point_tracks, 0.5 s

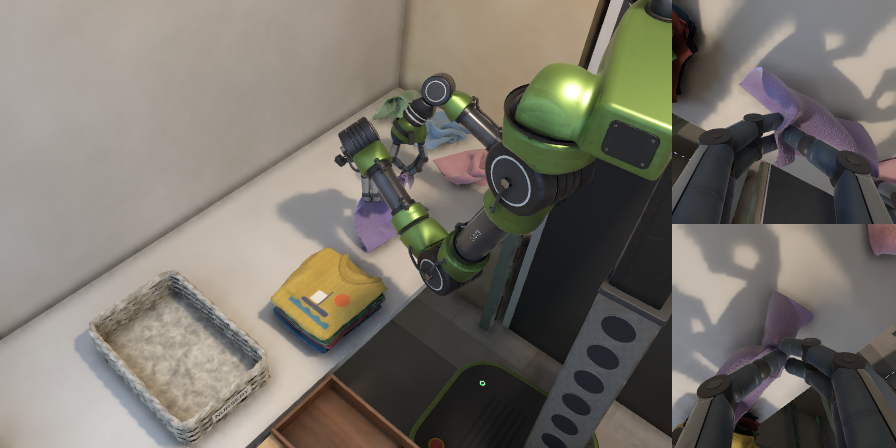R 190 -143 1665, 6 79 62, 100 -8 1, 0, tips 0 -6 142, 12 5 144, -12 7 144. L 98 -73 1597, 14 73 67, 19 -68 70, 0, tips 0 7 142, 12 -9 144, -12 -8 144. Base. Camera 2050, 1 -70 -72
0: (407.9, 128.2, 1.591)
1: (403.5, 168.7, 1.665)
2: (411.1, 168.1, 1.666)
3: (0.000, -0.006, 0.142)
4: (0.012, 0.005, 0.144)
5: (-0.012, 0.007, 0.144)
10: (368.8, 155.7, 1.517)
11: (374.6, 191.3, 1.604)
12: (373.4, 196.5, 1.590)
13: (0.000, 0.007, 0.142)
14: (0.012, -0.009, 0.144)
15: (-0.012, -0.008, 0.144)
base: (0.000, 0.000, 0.000)

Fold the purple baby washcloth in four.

0: (392.2, 131.7, 1.640)
1: (390.2, 171.5, 1.711)
2: (397.6, 170.7, 1.711)
3: (0.000, 0.016, 0.128)
4: (0.012, -0.011, 0.135)
5: (-0.012, -0.011, 0.135)
10: (353.8, 158.3, 1.565)
11: (361.5, 193.4, 1.650)
12: (360.3, 198.3, 1.635)
13: (0.000, -0.016, 0.128)
14: (0.012, 0.011, 0.135)
15: (-0.012, 0.010, 0.135)
